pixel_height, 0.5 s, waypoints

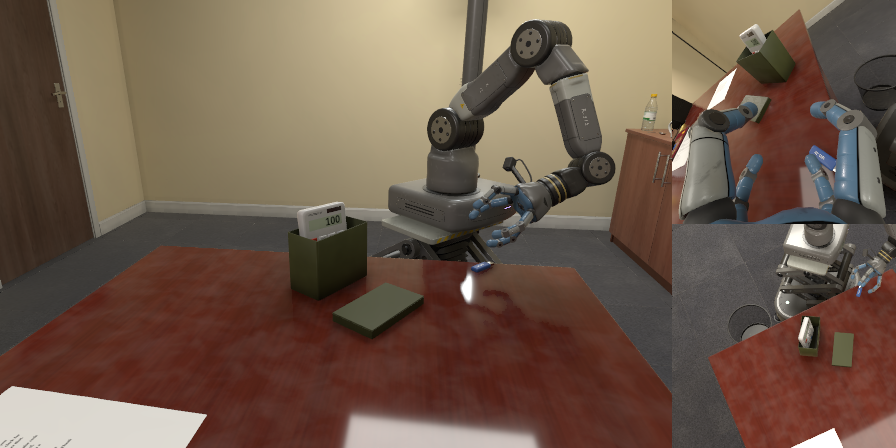R 289 291 838, -89 43 -14, 41 90 15, 77, tips 0 -45 123, 45 0 123, 0 45 123, -45 0 123. Camera 390, 0 32 95, 100 1 0

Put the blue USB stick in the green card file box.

R497230077548451499501t500499500i500500500m500500500r500500500
